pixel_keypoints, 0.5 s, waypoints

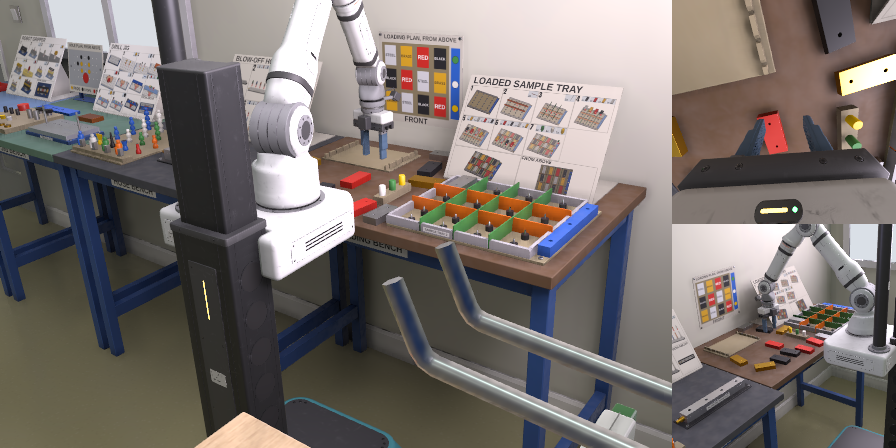R 109 -201 1941, 7 91 40, 69 24 -68, 54. Base. Camera 673, -6 -92 -40

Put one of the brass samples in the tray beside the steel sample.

R478320556474376555489383554 B500500500
